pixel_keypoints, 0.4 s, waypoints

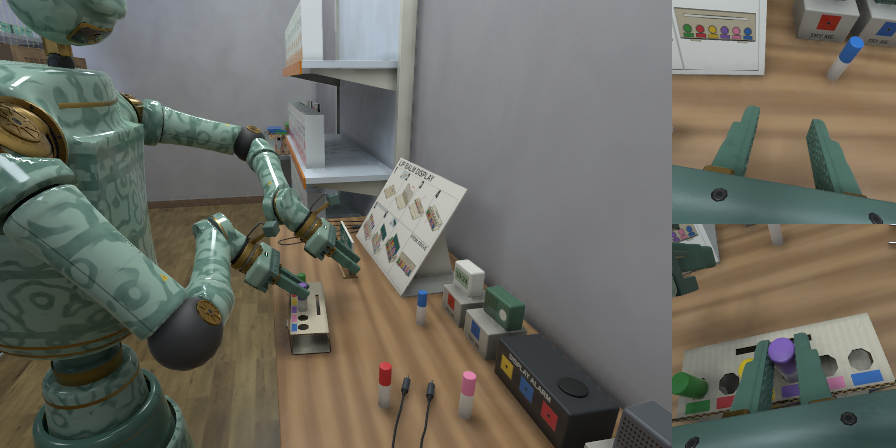R -70 137 846, 79 55 28, 10 33 -94, 19. L 42 91 938, 77 62 18, -4 33 -94, 42. Base. Camera 506, -1 -94 -33

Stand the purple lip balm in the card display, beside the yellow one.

R417568508466606505466617512 L512527441556585437554566440 B500499500
